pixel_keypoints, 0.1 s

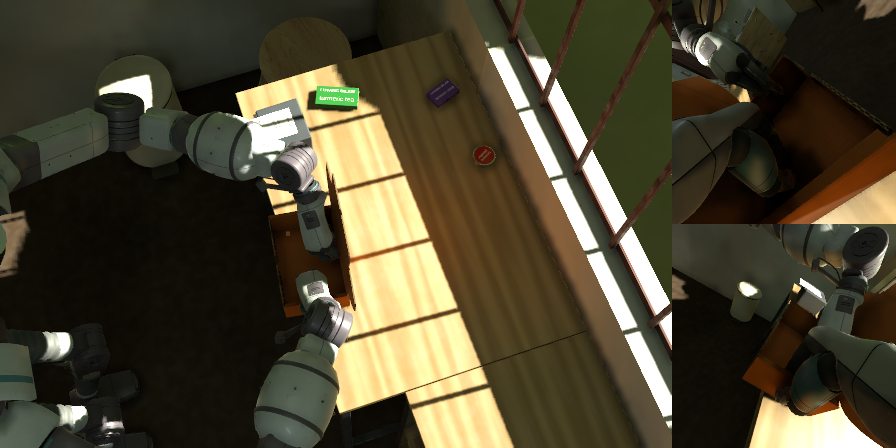R -52 186 1904, 4 40 92, -18 -90 39, 0, tips 22 47 152, 25 71 153, 9 56 79. L -12 49 1982, 36 30 88, -17 -91 37, 13, tips 22 -35 154, 23 -83 155, 9 -54 93. Base. Camera 2644, -3 -39 -92

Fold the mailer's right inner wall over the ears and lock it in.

R481591501485623501484610501t503526489i504479491m500500500 L480505502498519501500534503t500500500i500501500m500500500 B500500500
